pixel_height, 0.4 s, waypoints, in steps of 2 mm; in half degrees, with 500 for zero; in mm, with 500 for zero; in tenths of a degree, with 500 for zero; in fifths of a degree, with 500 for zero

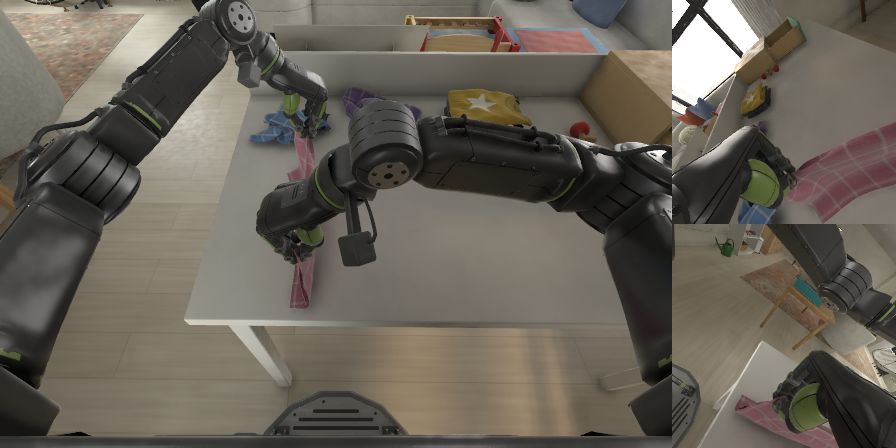R -61 394 232, -1 100 1, -100 -1 9, 0, tips 15 36 123, 21 46 124, 4 44 124, -13 47 122, -28 49 109. L -52 396 514, 0 100 0, -98 0 -21, 0, tips 17 -35 123, 21 -48 125, 4 -43 123, -13 -47 122, -28 -49 109. Base. Head 0 54. Camera 1375, 0 81 59, 100 0 0

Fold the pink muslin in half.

R314263476500499500500t506539479i497477487m501490494r500500500l500500500 L324141475500501500500t504461478i496525486m501509494r500500500l500500500
